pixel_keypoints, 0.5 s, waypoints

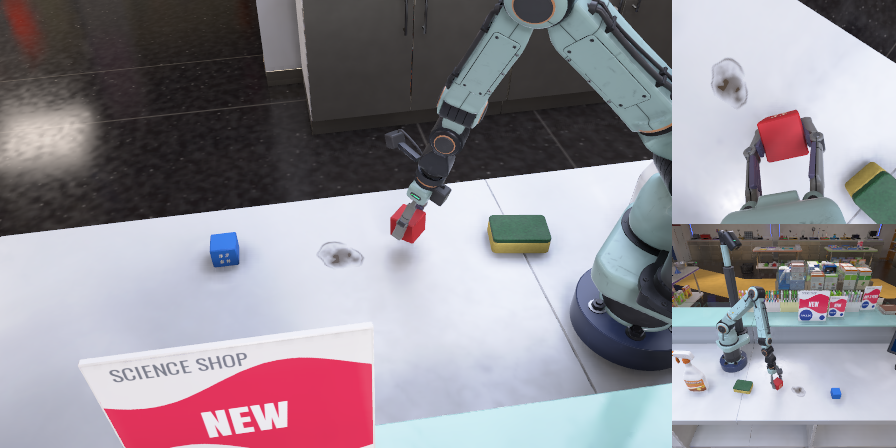R 119 -3 994, -20 61 77, 58 -56 59, 43. Camera 721, -5 -75 -66

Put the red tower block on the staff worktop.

R474471447455573436461537441
